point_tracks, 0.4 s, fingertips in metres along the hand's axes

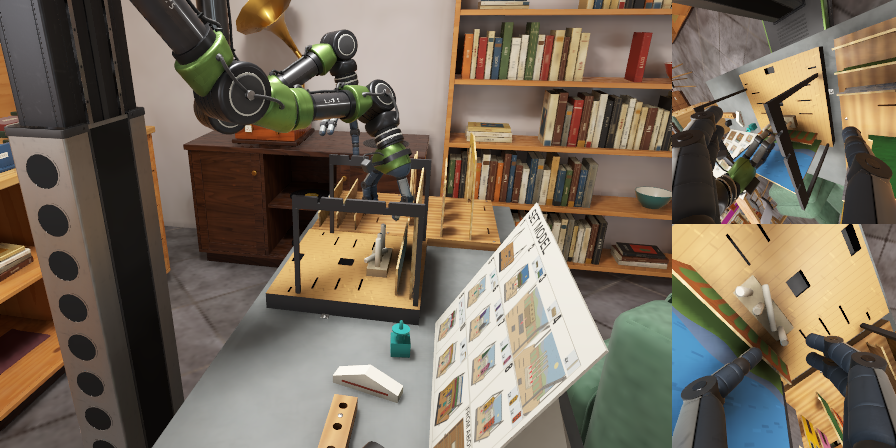R 110 -35 1127, -9 89 45, -71 -37 60, 48, tips 0 -33 146, 12 32 147, -12 32 147. L 16 -210 1262, -12 97 -20, 51 23 83, 126, tips 0 75 146, 12 -74 147, -12 -75 147. Base. Camera 529, 0 -93 -38
0: (391.2, 156.8, 1.073)
1: (395.6, 212.9, 1.107)
2: (372.4, 202.2, 1.147)
3 thumb: (0.000, -0.033, 0.146)
4 index: (0.012, 0.032, 0.147)
5 middle: (-0.012, 0.032, 0.147)
10: (346.7, 95.9, 1.286)
11: (355.1, 150.0, 1.323)
12: (325.9, 128.6, 1.202)
13 thumb: (0.000, 0.075, 0.146)
14 index: (0.012, -0.074, 0.147)
15 middle: (-0.012, -0.075, 0.147)
base: (0.000, 0.000, 0.000)

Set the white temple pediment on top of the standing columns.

0: (407.2, 125.2, 0.995)
1: (400.0, 187.5, 1.018)
2: (380.4, 174.5, 1.067)
3 thumb: (0.000, -0.032, 0.145)
10: (346.7, 95.9, 1.286)
11: (355.1, 150.0, 1.323)
12: (326.0, 128.7, 1.202)
15 middle: (-0.012, -0.074, 0.147)
